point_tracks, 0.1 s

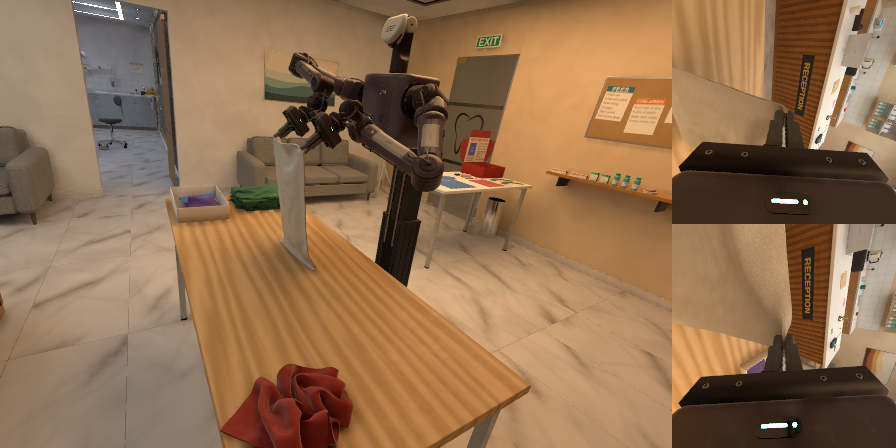R -227 -342 1257, -73 66 -16, -46 -65 -60, 4. L -102 -247 1055, -74 66 -16, -46 -66 -60, 4. Base. Camera 1423, 11 -93 -36
0: (299.9, 116.7, 1.276)
1: (278.6, 138.0, 1.264)
2: (275.1, 133.0, 1.250)
10: (330.8, 125.1, 1.074)
11: (301.9, 144.6, 1.048)
12: (305.6, 150.4, 1.062)
base: (0.000, 0.000, 0.000)

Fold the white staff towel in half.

0: (304.8, 112.1, 1.279)
1: (283.3, 132.7, 1.265)
2: (280.4, 128.5, 1.253)
10: (336.7, 119.3, 1.076)
11: (308.1, 138.8, 1.050)
12: (311.3, 144.0, 1.063)
